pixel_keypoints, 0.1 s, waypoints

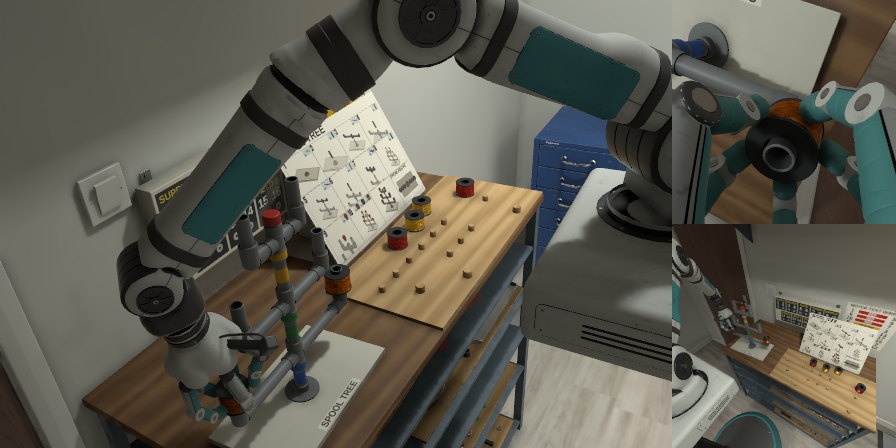R -147 235 853, 25 69 68, -88 46 -14, 44, tips 0 -30 147, 29 -9 146, 18 25 147, -17 24 146, -27 -8 147. Base. Camera 767, -10 -86 -50

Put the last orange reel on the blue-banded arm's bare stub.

R362675501421725502372765500t500494500i507498500m504506500r496506500l492497500 B500500500
